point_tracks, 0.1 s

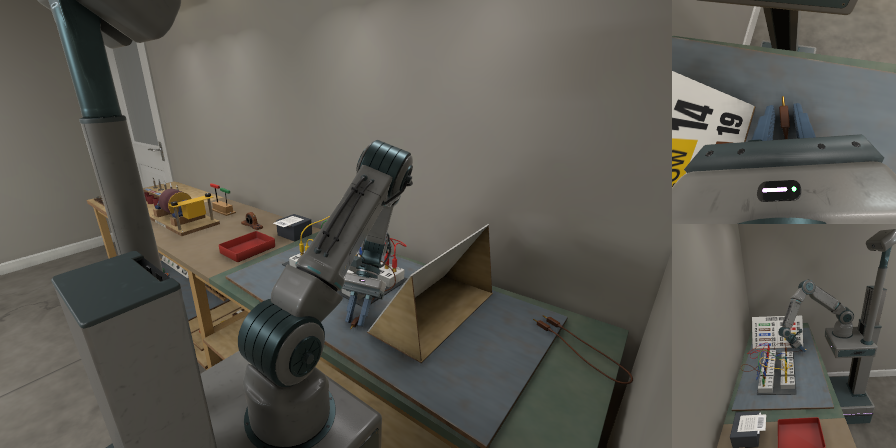R 52 263 979, -27 93 -26, -88 -14 45, 27. Base. Camera 629, -4 -93 -36
0: (365.1, 276.7, 1.010)
1: (362.0, 321.2, 0.968)
2: (346.5, 316.8, 0.989)
base: (0.000, 0.000, 0.000)

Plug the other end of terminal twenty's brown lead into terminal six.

0: (365.0, 277.7, 1.011)
1: (362.0, 322.2, 0.970)
2: (346.5, 317.8, 0.991)
